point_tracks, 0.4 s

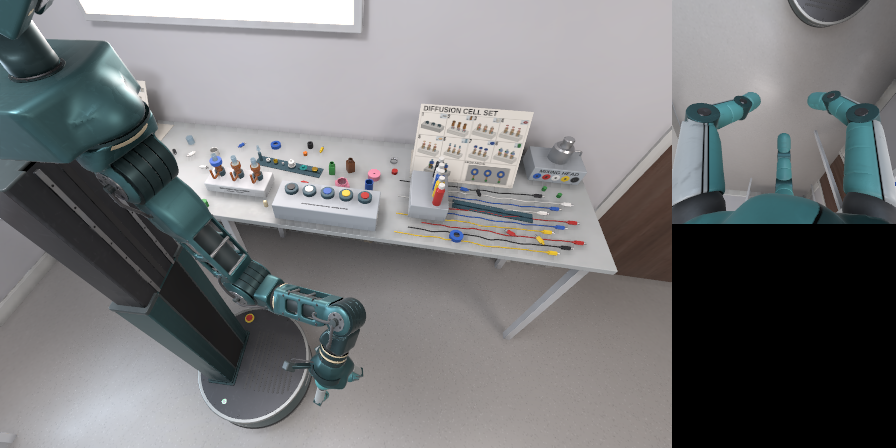R -6 376 786, 3 61 79, 48 -70 53, 63, tips 0 -40 153, 34 20 152, -34 20 153. Base. Camera 986, -3 -62 -79
0: (330.0, 363.8, 0.692)
1: (324.0, 393.6, 0.764)
2: (340.3, 361.3, 0.808)
3: (0.000, -0.040, 0.153)
4: (0.034, 0.020, 0.152)
5: (-0.034, 0.020, 0.153)
base: (0.000, 0.000, 0.000)

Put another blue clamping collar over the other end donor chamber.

0: (330.1, 363.0, 0.692)
1: (324.0, 393.0, 0.765)
2: (340.3, 360.7, 0.809)
3: (0.000, -0.039, 0.153)
4: (0.035, 0.020, 0.152)
base: (0.108, 0.013, 0.254)
